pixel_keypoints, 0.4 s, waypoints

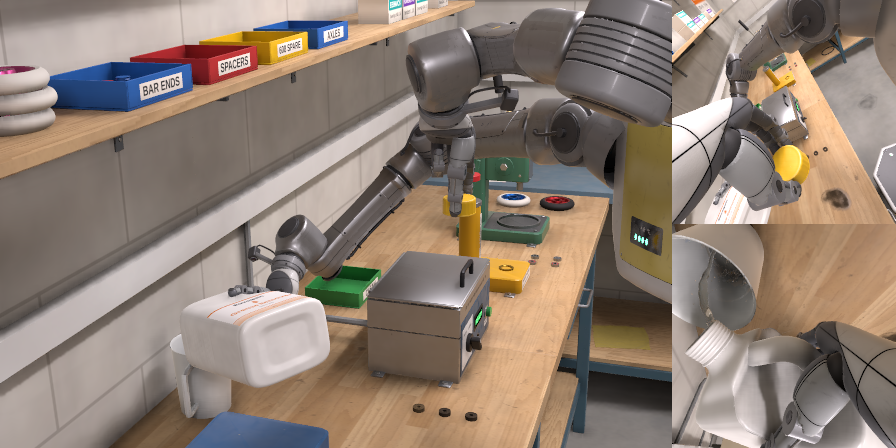R -168 183 1576, -56 23 -80, 26 96 9, 104, tips 8 -13 131, 26 120 132, 8 117 134, -10 120 128. L 174 -34 1272, 4 95 30, -19 30 -94, 40, tips 14 -22 134, 25 -78 135, 7 -78 135, -11 -46 60. Camera 853, -3 -95 -31

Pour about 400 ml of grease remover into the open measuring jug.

R444620500394602501414698498t500534503i498468507m499482502r499493502 L621337500620469506622457494t501475494i498514497m500512496r500501501
